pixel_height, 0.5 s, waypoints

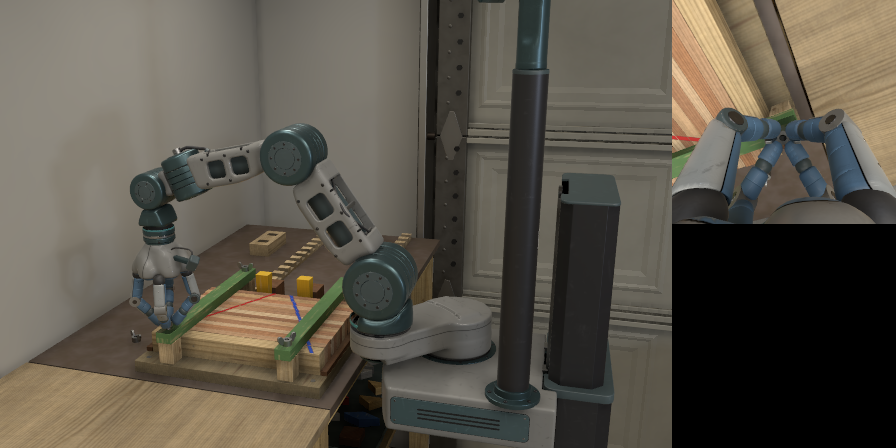R -339 566 1329, 1 100 0, -100 1 -8, 14, tips 0 -18 154, 16 0 153, 0 15 153, -16 0 153. Base. Camera 679, 0 27 96, 100 1 0

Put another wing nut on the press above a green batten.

R166319110500500500516t500487501i514500501m500514502r486500501 B500500500
